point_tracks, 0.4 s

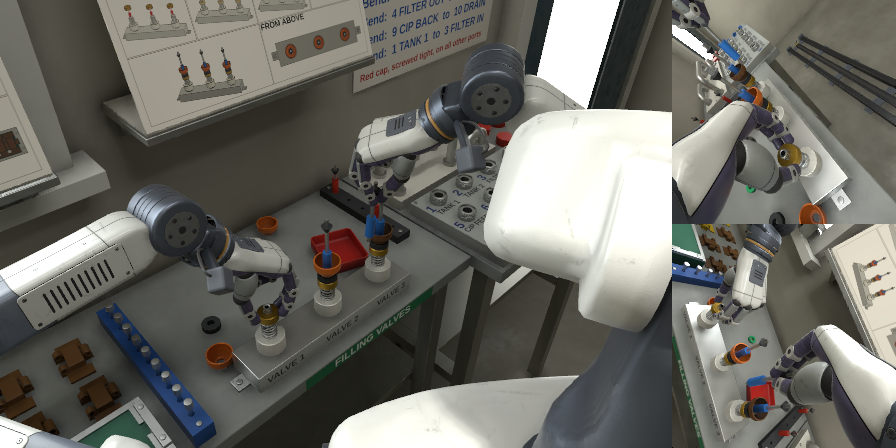R 58 -42 760, -7 62 78, -99 -16 4, 0, tips 15 41 124, 24 51 125, 6 53 125, -10 42 60, -21 40 54. L -97 123 775, 0 79 61, -84 33 -43, 25, tips 16 -26 125, 24 -66 125, 7 -66 126, -10 -40 63, -21 -39 57. Base. Camera 1484, 0 -79 -61
0: (389.1, 128.0, 0.666)
1: (383.3, 194.3, 0.760)
2: (369.2, 192.0, 0.760)
3: (0.015, 0.041, 0.124)
4: (0.024, 0.051, 0.125)
5: (0.006, 0.053, 0.125)
6: (-0.010, 0.042, 0.060)
7: (-0.021, 0.040, 0.054)
10: (259.7, 244.5, 0.702)
11: (252.8, 315.8, 0.766)
12: (281.0, 303.2, 0.785)
13: (0.016, -0.026, 0.125)
14: (0.024, -0.066, 0.125)
15: (0.007, -0.066, 0.126)
16: (-0.010, -0.040, 0.063)
17: (-0.021, -0.039, 0.057)
base: (0.000, 0.000, 0.000)

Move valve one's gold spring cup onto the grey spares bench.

0: (389.4, 128.1, 0.666)
1: (383.6, 194.3, 0.760)
2: (369.4, 192.1, 0.760)
3: (0.016, 0.045, 0.123)
4: (0.023, 0.049, 0.125)
5: (0.006, 0.051, 0.124)
6: (-0.010, 0.042, 0.059)
10: (256.3, 216.7, 0.688)
11: (254.6, 289.5, 0.754)
12: (273.4, 281.6, 0.767)
13: (0.016, -0.036, 0.122)
14: (0.023, -0.062, 0.124)
15: (0.006, -0.060, 0.124)
16: (-0.010, -0.040, 0.060)
17: (-0.020, -0.040, 0.054)
